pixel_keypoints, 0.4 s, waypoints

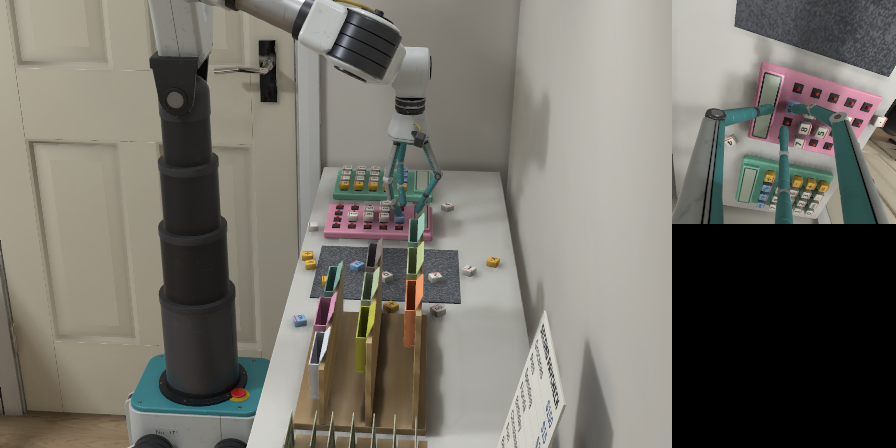R 144 -37 2030, -1 92 40, -94 -14 30, 32, tips 0 -24 199, 17 10 204, -20 12 199. Base. Camera 853, 0 -91 -41

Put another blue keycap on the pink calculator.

R552392458564482456539473464t500500500i503502496m500500500 B500500500
